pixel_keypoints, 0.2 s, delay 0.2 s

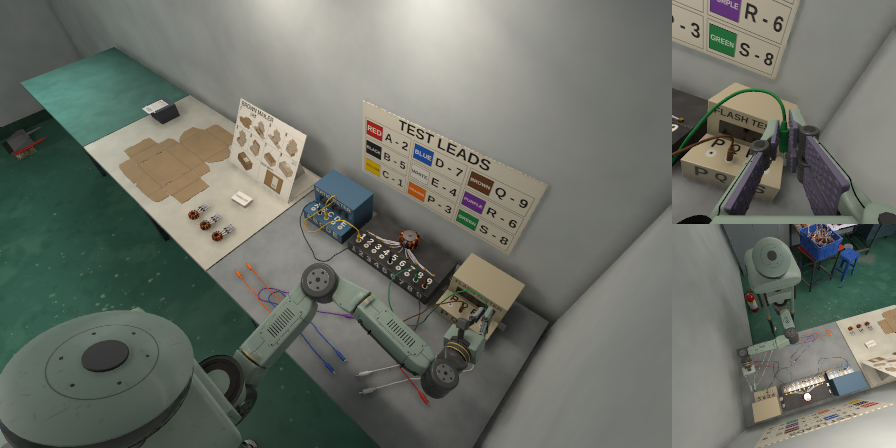R 398 245 976, 66 -44 61, 73 21 -65, 10. Base. Camera 1122, -4 -64 -77

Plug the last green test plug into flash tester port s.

R625685594643637565650643576 B500500500
